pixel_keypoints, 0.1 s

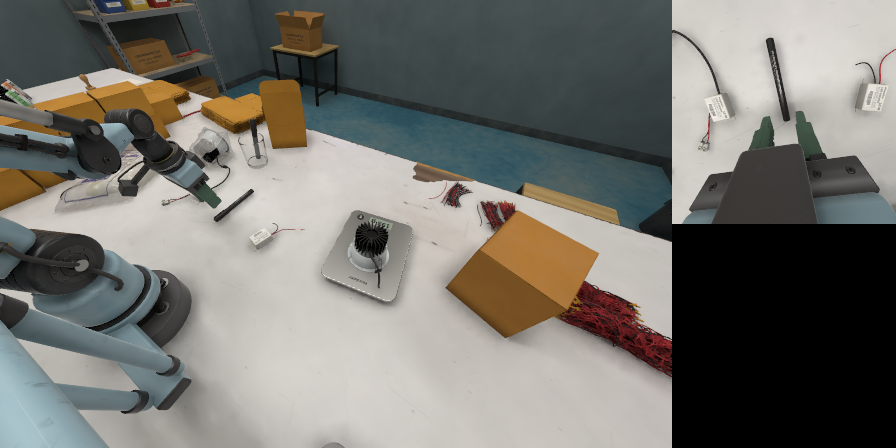R -320 -64 563, 12 49 87, 85 39 -34, 33. Camera 463, 0 -65 -76

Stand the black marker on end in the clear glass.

R343418526369461521383472523
